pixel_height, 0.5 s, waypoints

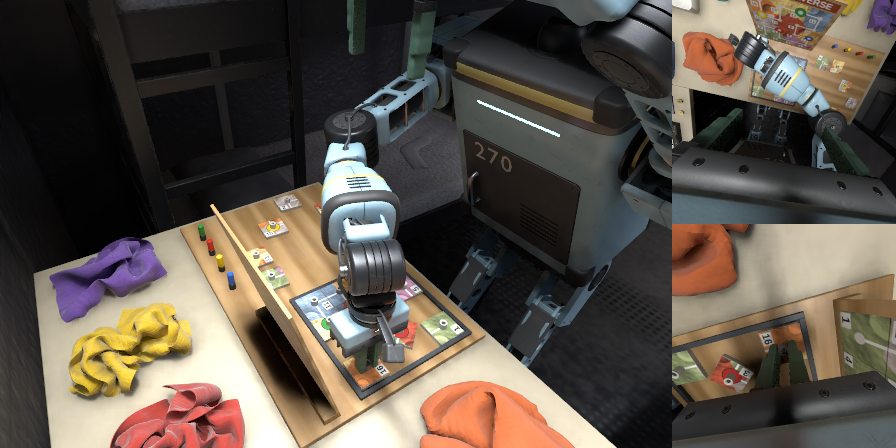R 53 597 416, 0 100 0, -87 0 -50, 13. L 62 159 558, 0 100 0, -54 0 84, 110. Base. Camera 637, 0 61 79, 100 -1 0

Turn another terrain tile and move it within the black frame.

R365364035500500500494 L383054479
